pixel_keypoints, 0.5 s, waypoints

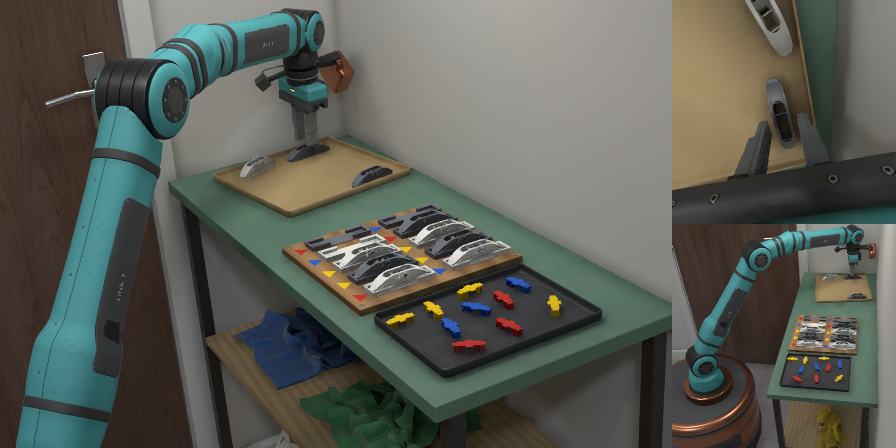R -63 -180 2186, 4 89 46, -59 -35 73, 31. Camera 761, -9 -91 -40

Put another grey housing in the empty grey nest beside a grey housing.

R466298503
